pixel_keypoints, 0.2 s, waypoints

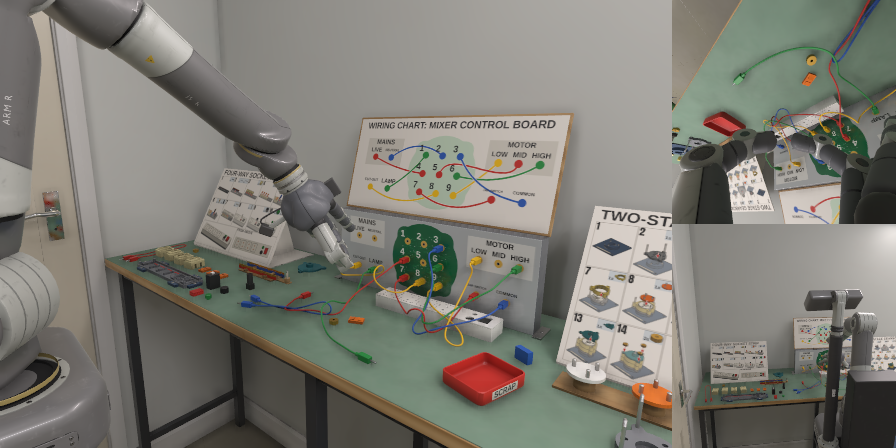R 20 70 848, 53 79 30, -7 -31 95, 16, tips 0 -21 158, 30 125 157, 0 19 160, -30 125 157. Base. Camera 416, -1 -98 -22

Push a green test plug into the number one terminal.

R475477498510560483511547490t500500500i500499500m500501500r500500500 B500500500
